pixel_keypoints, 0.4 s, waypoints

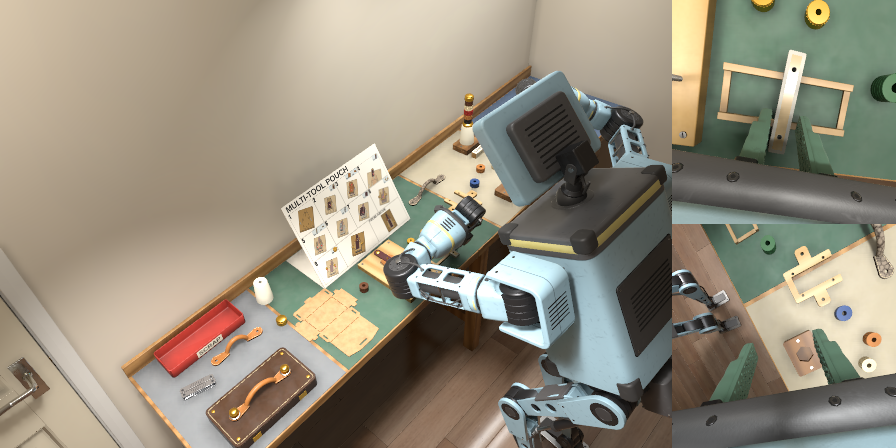R 563 -239 1908, -17 82 54, -49 -55 67, 60. L 371 71 1880, -12 52 84, 75 -51 42, 27. Base. Camera 2213, -11 -72 -68

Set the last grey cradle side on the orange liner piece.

R680341500 L623507505617529504607541504 B500500500
